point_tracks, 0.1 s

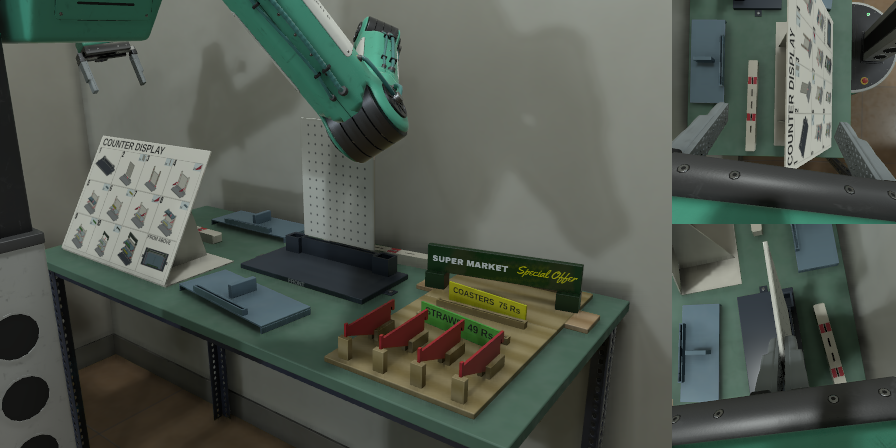R 0 -199 1297, -38 74 55, 63 -24 74, 4. L -521 -337 1476, 38 92 0, -73 30 -62, 110. Base. Camera 478, -2 -96 -29
0: (357.7, 79.1, 1.231)
1: (331.6, 129.5, 1.288)
2: (338.6, 128.1, 1.306)
10: (98.4, 36.2, 1.475)
11: (91.3, 87.1, 1.435)
12: (142.5, 78.3, 1.516)
base: (0.000, 0.000, 0.000)

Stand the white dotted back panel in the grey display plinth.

0: (357.6, 80.0, 1.233)
1: (332.1, 130.2, 1.292)
2: (338.1, 129.0, 1.307)
10: (98.4, 36.2, 1.475)
11: (91.3, 87.0, 1.435)
12: (142.5, 78.2, 1.516)
